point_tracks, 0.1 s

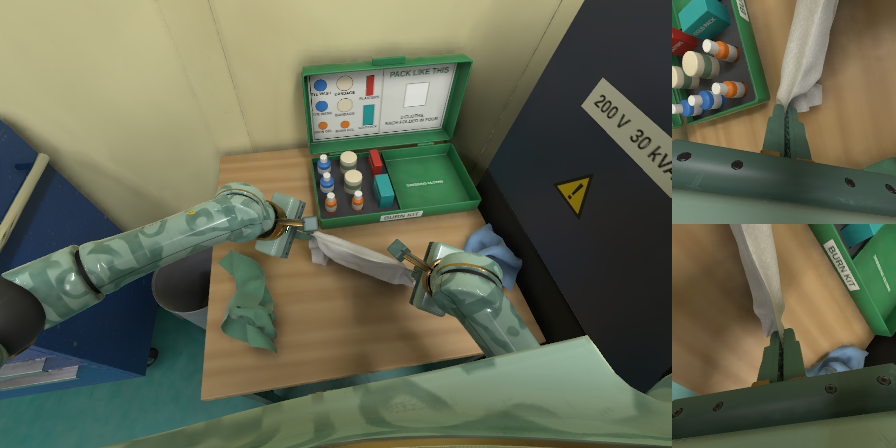R 163 96 597, -2 7 100, 34 -94 8, 2. L -63 20 652, 41 18 89, -32 95 -4, 2. Base. Head -11 56. Camera 660, 0 -56 -83
0: (440.7, 278.5, 0.478)
1: (416.2, 277.4, 0.596)
2: (419.9, 266.5, 0.598)
10: (271.9, 222.1, 0.545)
11: (303.8, 237.2, 0.652)
12: (307.2, 227.2, 0.653)
base: (0.000, 0.000, 0.000)
head: (-0.199, 0.980)

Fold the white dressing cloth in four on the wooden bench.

0: (436.7, 290.8, 0.481)
1: (412.6, 288.9, 0.600)
2: (416.6, 277.0, 0.602)
10: (269.0, 234.2, 0.549)
11: (301.4, 246.6, 0.656)
12: (304.4, 237.8, 0.657)
base: (0.000, 0.000, 0.001)
head: (-0.198, 0.980)
